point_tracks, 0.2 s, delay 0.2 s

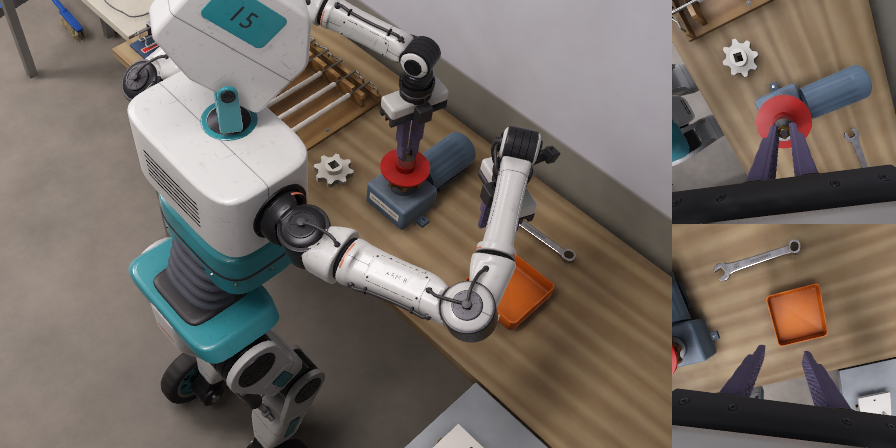R 306 23 1623, -3 60 80, 35 75 -56, 61. L 151 -157 1764, -3 60 80, 88 -36 30, 18. Base. Camera 1495, 2 -60 -80
0: (503.8, 196.1, 1.527)
1: (483.0, 219.2, 1.645)
2: (501.8, 250.8, 1.600)
10: (412.1, 108.6, 1.668)
11: (414.2, 145.8, 1.770)
12: (398.7, 151.8, 1.758)
base: (0.000, 0.000, 0.000)

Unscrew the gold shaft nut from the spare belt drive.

0: (503.9, 196.1, 1.527)
1: (483.0, 219.2, 1.645)
2: (501.9, 250.8, 1.600)
10: (412.2, 108.7, 1.668)
11: (417.3, 144.8, 1.772)
12: (395.9, 153.5, 1.755)
